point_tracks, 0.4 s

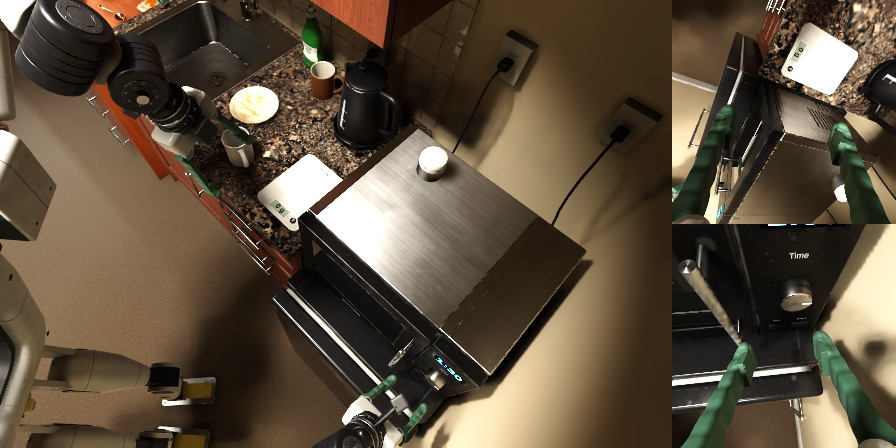R 141 359 826, 55 -3 83, 71 55 -45, 64. L -203 -114 751, 23 33 91, 45 -87 20, 102. Camera 1912, 1 -46 -89
0: (376.0, 422.3, 0.726)
1: (387.4, 381.8, 0.845)
2: (419.3, 412.1, 0.807)
10: (190.9, 127.3, 0.641)
11: (243.0, 135.5, 0.763)
12: (210.2, 190.1, 0.739)

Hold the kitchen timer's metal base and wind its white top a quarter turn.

0: (376.0, 421.4, 0.727)
1: (387.4, 381.0, 0.846)
2: (419.3, 411.3, 0.808)
10: (208.1, 135.1, 0.674)
11: (264.8, 139.3, 0.781)
12: (229.0, 185.2, 0.784)
